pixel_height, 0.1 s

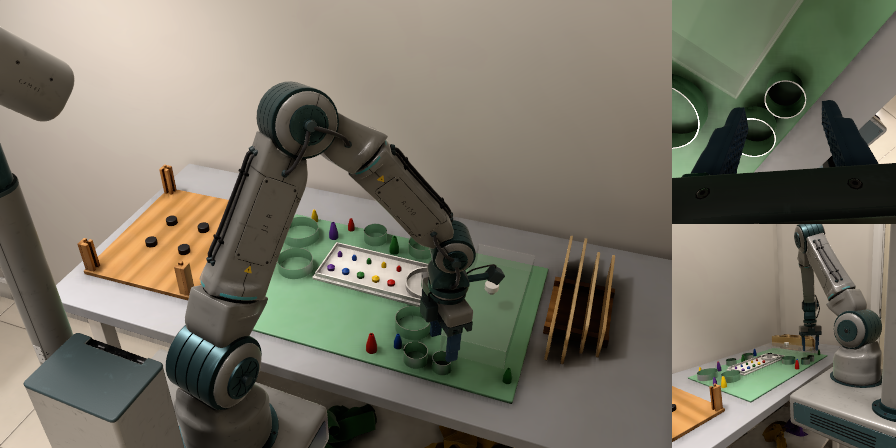R 163 951 923, 0 100 0, 31 0 -95, 57. Base. Camera 1026, -2 59 81, 100 4 0

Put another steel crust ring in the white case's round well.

R442349056 B500500500
